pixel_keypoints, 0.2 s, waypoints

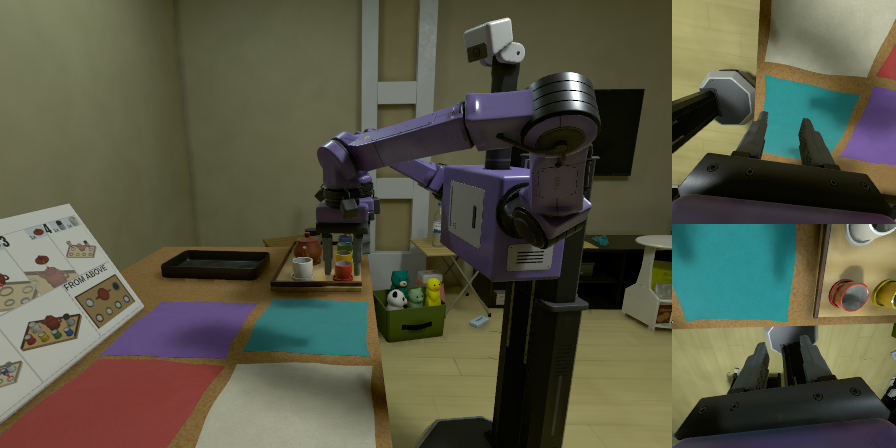R 63 52 913, 8 96 28, -14 -27 95, 45. L 13 84 729, 1 98 22, -100 -1 8, 45. Base. Camera 410, -1 -98 -22

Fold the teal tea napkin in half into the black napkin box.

R519456504530533507513524496 L505472500 B500500500
